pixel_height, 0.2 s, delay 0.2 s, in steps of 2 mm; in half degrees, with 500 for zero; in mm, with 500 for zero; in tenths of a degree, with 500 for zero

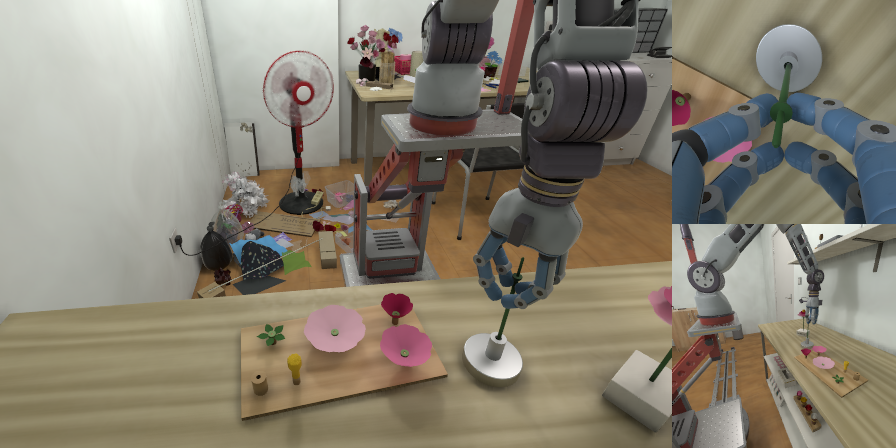R 231 350 377, -2 100 4, 68 4 -73, 3, tips 18 -10 146, 18 9 146, -18 8 145, -18 -8 146. Base. Camera 1327, -1 54 84, 100 1 0

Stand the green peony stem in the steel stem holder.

R504302475500500500498t500501499i500498499m500500500r500501499 B500500500
